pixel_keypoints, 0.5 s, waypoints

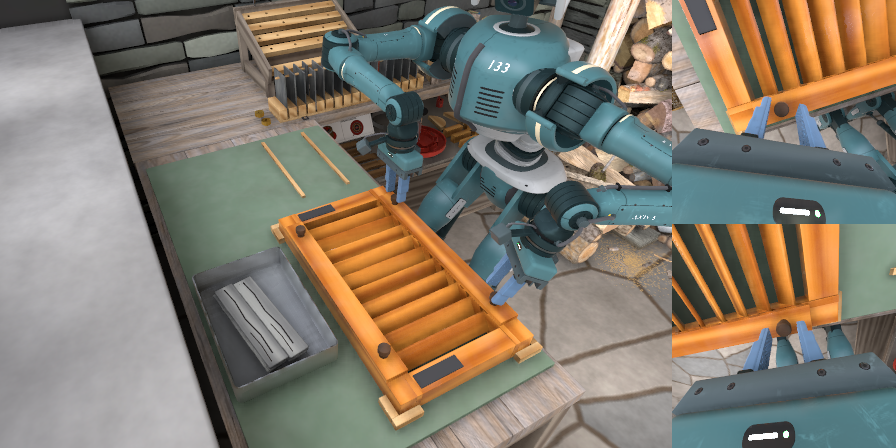R 139 -76 1072, 0 76 65, -46 -58 67, 36. L 295 119 844, -33 70 63, 4 -65 76, 36. Base. Camera 1544, 0 -76 -66

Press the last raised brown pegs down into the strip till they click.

R562392509 L698539513 B500500500
